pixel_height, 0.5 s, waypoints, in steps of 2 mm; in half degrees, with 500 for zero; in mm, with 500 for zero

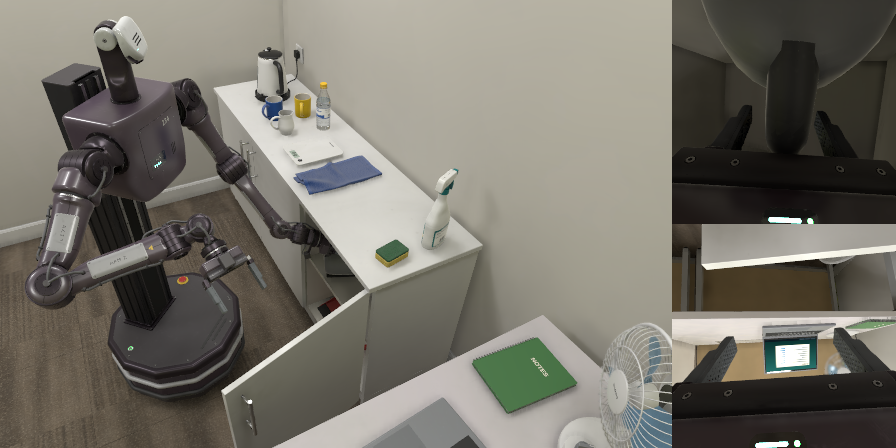R -214 926 818, 56 57 -60, 73 0 68, 110. L 82 1268 1386, 93 36 8, -9 0 100, 70. Camera 1802, 2 64 77, 100 -2 0

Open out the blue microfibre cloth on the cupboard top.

R242295438500500500500 L334240289500498502492
